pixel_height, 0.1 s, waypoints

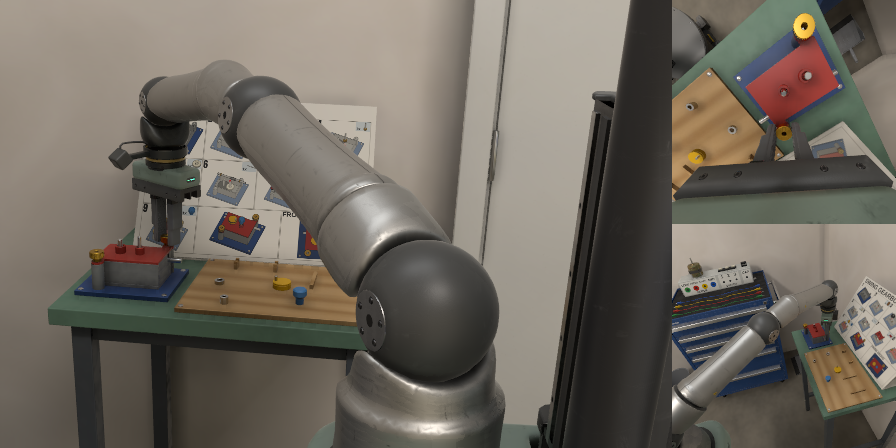R -261 438 1245, 0 100 0, -82 0 57, 21. Base. Camera 502, 1 31 95, 100 -4 0

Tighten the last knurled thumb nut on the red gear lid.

R167235064500574500497 B500500500
